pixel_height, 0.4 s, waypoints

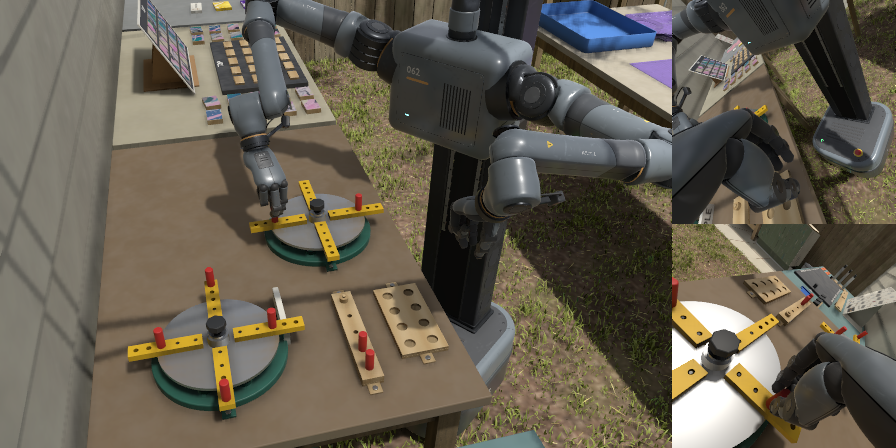R -136 780 1150, 0 100 1, 43 1 -91, 7, tips 17 34 124, 24 56 126, 6 59 125, -14 42 56. L 258 704 911, 0 100 0, 32 0 -95, 20, tips 17 -29 123, 25 -65 125, 6 -65 125, -13 -40 67. Base. Camera 871, 0 58 81, 100 0 0

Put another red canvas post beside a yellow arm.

R274207089500500500506t500496500i500503500m500504500r500500500 L426264166500442499515t500507500i501493500m500493500r500500500 B500500500
